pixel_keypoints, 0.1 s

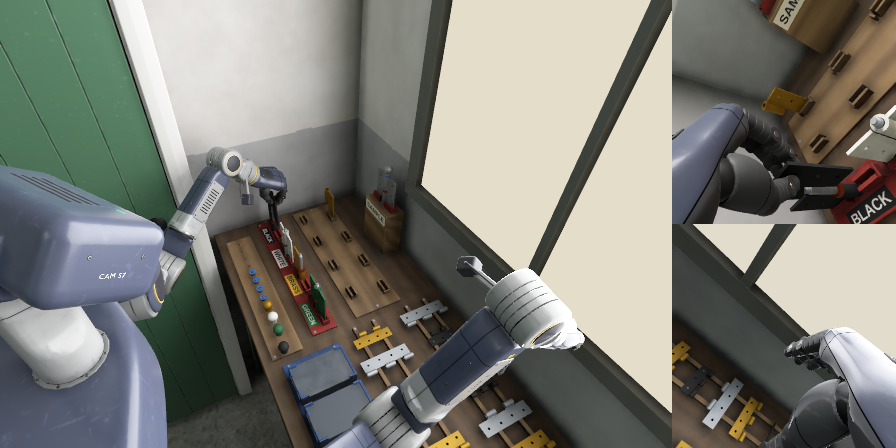R 301 201 649, 0 75 66, 83 -36 42, 96, tips 15 -12 123, 21 106 124, 4 106 125, -13 107 122, -28 104 102. L -183 -70 1198, -9 49 87, -93 26 -25, 0, tips 15 -38 124, 24 -53 125, 5 -52 125, -10 -43 56, -22 -42 51. Base. Camera 1749, 0 -75 -66

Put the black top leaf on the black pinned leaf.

R711615499661713500707660500 L437432506t500482493i498508497m500510494r500501500l500500500
